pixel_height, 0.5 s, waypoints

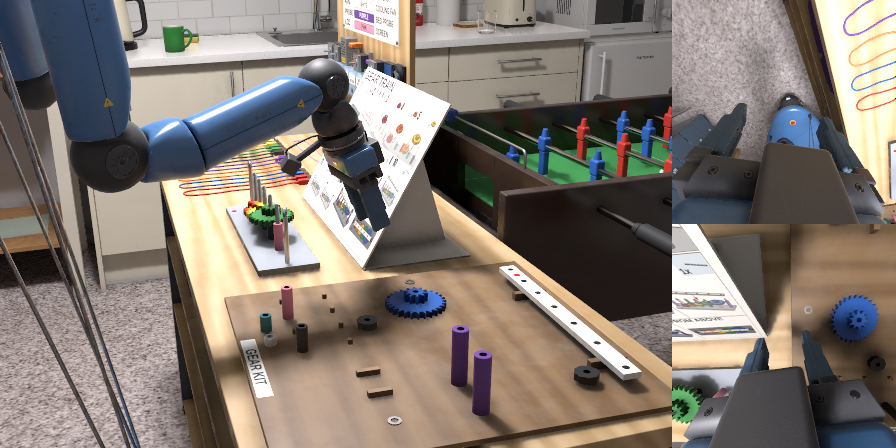R 45 414 1196, 31 94 13, 39 0 -92, 45. L -517 370 1759, 1 100 0, 95 -1 -32, 94. Base. Camera 524, -1 34 94, 100 3 0

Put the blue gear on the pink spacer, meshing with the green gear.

R416261078500503500500 L104118154 B500500500
